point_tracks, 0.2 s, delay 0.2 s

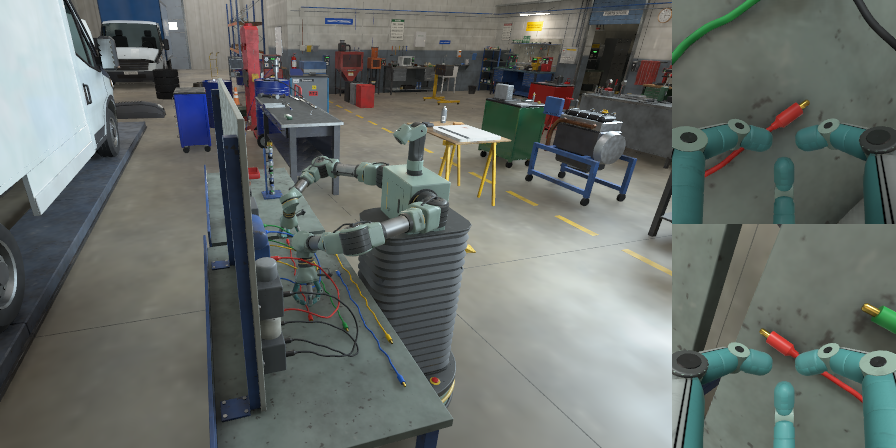R -241 60 2083, -10 70 70, 20 71 -68, 23, tips 0 -20 132, 16 10 133, -17 10 132. L -102 306 1547, 7 100 7, 22 5 -97, 23, tips 0 20 133, 17 -10 132, -16 -9 132. Base. Camera 973, 1 -91 -42
0: (287.9, 218.0, 1.998)
1: (287.0, 231.8, 2.097)
2: (288.0, 237.9, 2.068)
3: (0.000, -0.020, 0.132)
4: (0.016, 0.010, 0.133)
5: (-0.017, 0.010, 0.132)
10: (305.7, 272.8, 1.538)
11: (308.9, 305.6, 1.526)
12: (307.2, 302.8, 1.568)
13: (0.000, 0.020, 0.133)
14: (0.017, -0.010, 0.132)
15: (-0.016, -0.009, 0.132)
base: (0.000, 0.000, 0.000)

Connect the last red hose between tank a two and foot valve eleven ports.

0: (287.8, 218.3, 1.996)
1: (286.9, 232.1, 2.095)
2: (287.9, 238.3, 2.066)
4: (0.017, 0.010, 0.132)
5: (-0.017, 0.010, 0.133)
10: (305.7, 272.9, 1.538)
11: (308.9, 305.6, 1.526)
12: (307.2, 302.9, 1.567)
14: (0.016, -0.010, 0.133)
15: (-0.017, -0.009, 0.132)
